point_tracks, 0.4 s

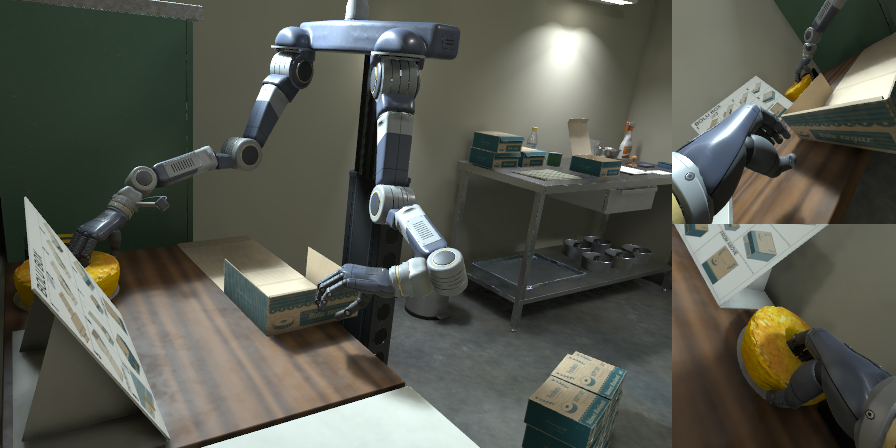R -551 103 1215, -18 98 8, -38 1 -92, 60, tips 16 7 125, 21 84 126, 4 79 125, -12 79 122, -27 89 108. L -7 165 1038, -61 73 31, 78 62 6, 25, tips 15 -27 124, 21 -67 126, 3 -67 125, -13 -68 121, -27 -70 109. Base. Camera 1358, 8 -95 -29
0: (103.2, 216.6, 1.205)
1: (109.2, 266.4, 1.252)
2: (81.5, 269.3, 1.178)
3: (0.016, 0.007, 0.125)
4: (0.021, 0.084, 0.126)
5: (0.004, 0.079, 0.125)
6: (-0.012, 0.079, 0.122)
7: (-0.027, 0.089, 0.108)
10: (369.5, 263.4, 1.001)
11: (340.3, 313.7, 1.040)
12: (322.3, 299.7, 1.037)
13: (0.015, -0.027, 0.124)
14: (0.021, -0.067, 0.126)
15: (0.003, -0.067, 0.125)
16: (-0.013, -0.068, 0.121)
17: (-0.027, -0.070, 0.109)
base: (0.000, 0.000, 0.000)

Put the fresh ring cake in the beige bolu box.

0: (97.5, 205.8, 1.183)
1: (108.6, 253.6, 1.240)
2: (85.8, 260.1, 1.182)
3: (0.015, 0.010, 0.125)
4: (0.021, 0.083, 0.126)
6: (-0.012, 0.077, 0.122)
7: (-0.027, 0.086, 0.109)
10: (359.0, 269.2, 1.031)
11: (330.9, 317.9, 1.069)
12: (313.4, 304.2, 1.067)
17: (-0.027, -0.069, 0.109)
